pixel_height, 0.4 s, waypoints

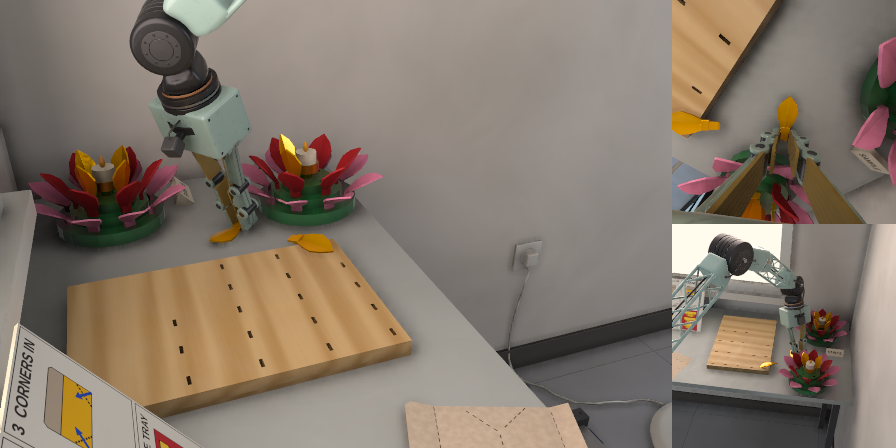R -165 478 959, 19 94 28, -82 -1 57, 17. Base. Camera 506, 0 46 89, 100 0 0

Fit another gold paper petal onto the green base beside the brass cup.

R234213032500500500499
